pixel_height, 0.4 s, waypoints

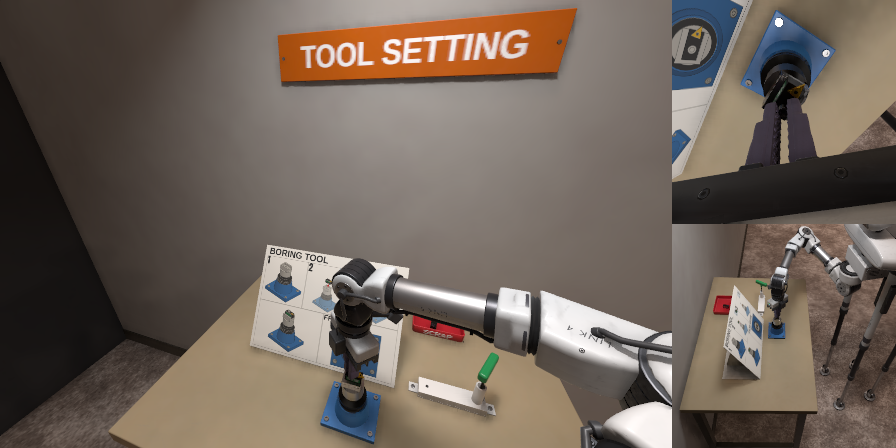R 33 495 362, -1 100 0, 44 1 -90, 9. Base. Camera 640, 0 41 91, 100 0 0

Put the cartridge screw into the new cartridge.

R351367146500500500513 B500500500
